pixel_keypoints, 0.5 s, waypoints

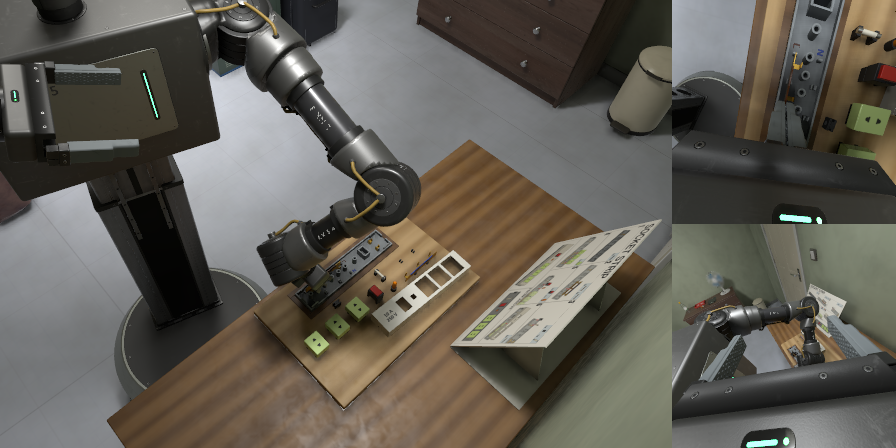R -262 -137 658, 87 -11 48, 36 81 -46, 110. L -42 125 1267, 24 33 91, 69 60 -40, 1. Camera 1157, 3 -58 -81

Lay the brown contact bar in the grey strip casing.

R169333500 L466556496486583494476569499
